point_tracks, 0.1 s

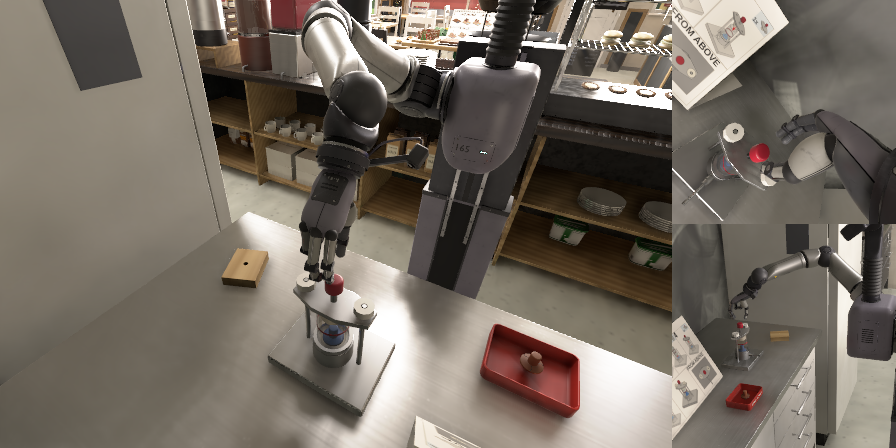R -4 49 435, -2 80 59, -41 54 -74, 38, tips 13 14 105, 20 64 105, 6 65 106, -8 34 55. Base. Camera 510, 2 -80 -59
0: (332.8, 179.4, 0.364)
1: (340.4, 247.8, 0.456)
2: (321.9, 275.3, 0.414)
3: (0.013, 0.014, 0.105)
4: (0.020, 0.064, 0.105)
5: (0.006, 0.065, 0.106)
6: (-0.008, 0.034, 0.055)
base: (0.000, 0.000, 0.000)

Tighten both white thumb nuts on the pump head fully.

0: (313.1, 177.7, 0.376)
1: (321.2, 243.7, 0.470)
2: (308.6, 272.0, 0.425)
3: (0.013, 0.014, 0.104)
5: (0.006, 0.064, 0.106)
